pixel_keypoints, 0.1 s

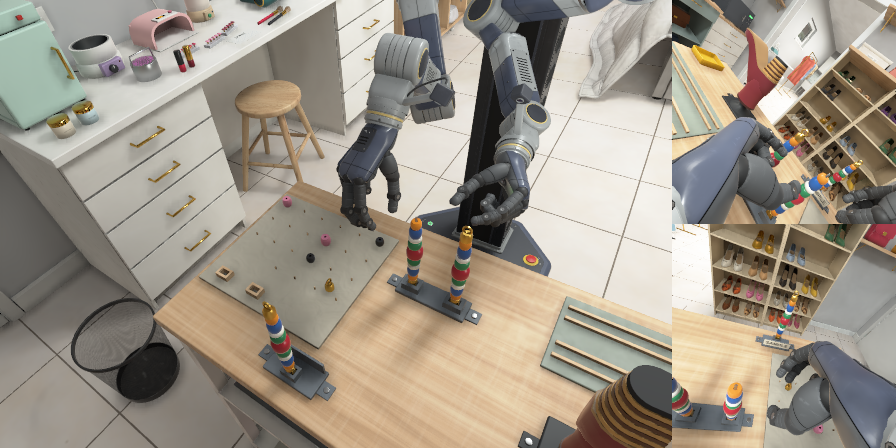R 70 -17 686, 25 83 50, -78 48 -40, 38, tips 15 20 124, 24 73 126, 6 74 125, -10 40 66, -21 39 59. L 210 -24 677, -87 48 -11, -42 -62 67, 22, tips 16 -21 125, 15 -73 125, 7 -44 74, -10 -40 66, -22 -39 60. Base. Camera 652, -9 -70 -71

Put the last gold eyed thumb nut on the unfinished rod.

R517399508543484515521509515t500501500i500496500m500496500r499500500l500501500 L681420511615463507628483512t500501500m500500500r500500500l500500500 B500500500
